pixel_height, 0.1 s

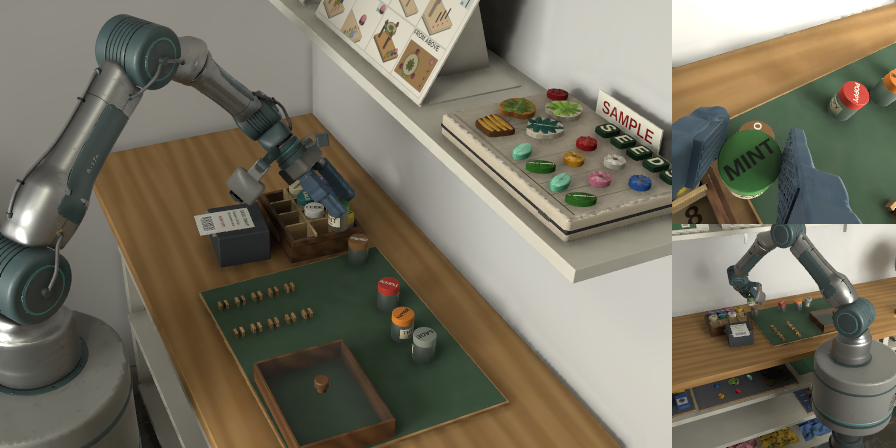R 15 1058 1639, 66 70 -27, -37 -1 -93, 41. Base. Camera 1201, 0 56 83, 100 -1 0

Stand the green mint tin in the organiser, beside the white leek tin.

R326198142501499500495 B500500500
